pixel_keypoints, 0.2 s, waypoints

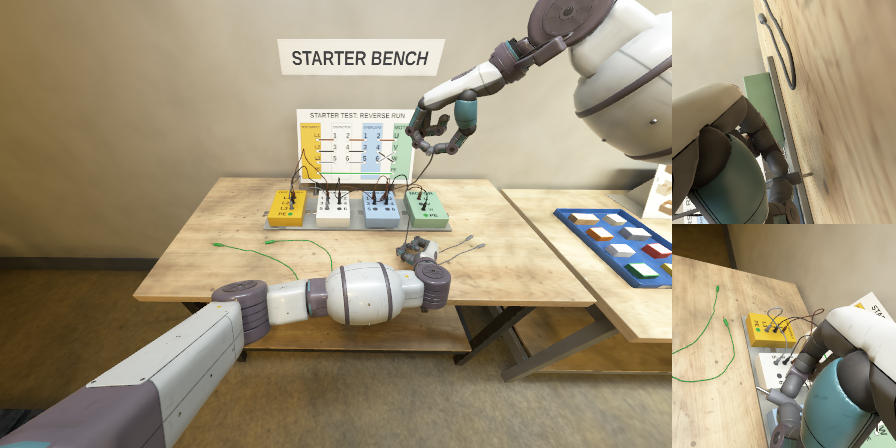R 206 -157 490, -3 76 65, -82 -40 42, 0, tips 23 44 133, 27 69 135, 9 55 79. L 240 73 785, -44 -23 87, -86 39 -33, 0, tips 24 -43 134, 27 -70 136, 9 -54 81. Base. Head 0 43. Camera 622, 0 -73 -68

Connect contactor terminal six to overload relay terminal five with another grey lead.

R612298500t503510496i501492497m500500500 L594547503563531501569526505t500503500i499495500m500500503 B500500500 E501500
